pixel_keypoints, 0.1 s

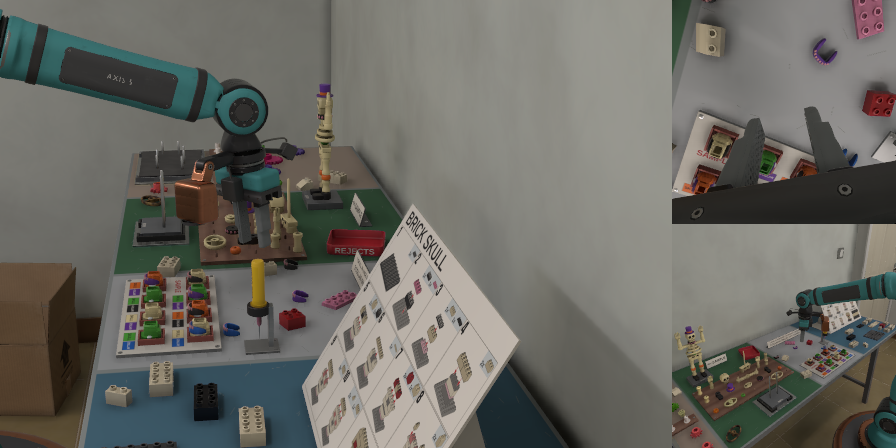R -138 22 1598, 9 94 33, 74 16 -65, 37. Base. Camera 641, 0 -95 -32

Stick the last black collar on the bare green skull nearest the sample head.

R434416544424511539452516548 B500500500
